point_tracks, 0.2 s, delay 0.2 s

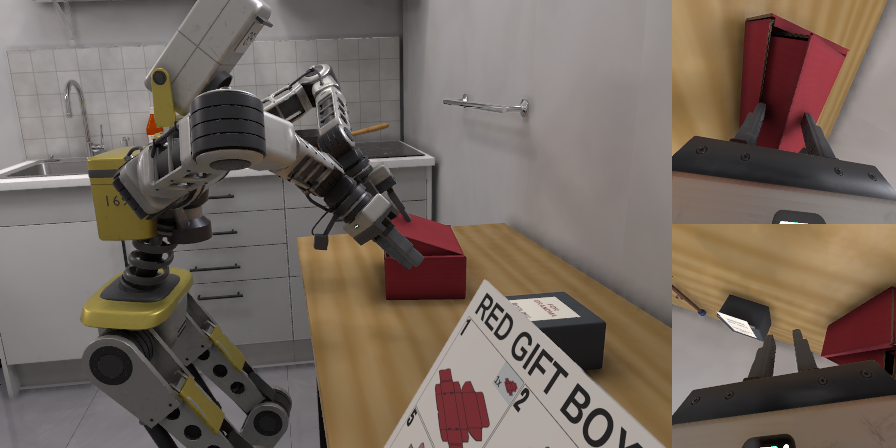R 127 61 939, 72 69 4, -28 24 93, 25. L 122 1 1166, 58 79 17, 81 -55 -21, 51. Base. Camera 428, -4 -96 -26
0: (358.7, 210.0, 0.934)
1: (415.5, 256.4, 0.918)
2: (404.7, 261.1, 0.960)
10: (360.2, 177.2, 1.145)
11: (407.1, 214.1, 1.158)
12: (379.1, 232.5, 1.173)
base: (0.000, 0.000, 0.000)

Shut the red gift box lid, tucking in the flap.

0: (367.9, 223.8, 0.907)
1: (431.8, 265.1, 0.888)
2: (416.7, 276.9, 0.925)
10: (363.1, 177.5, 1.144)
11: (407.3, 218.7, 1.160)
12: (371.7, 236.0, 1.176)
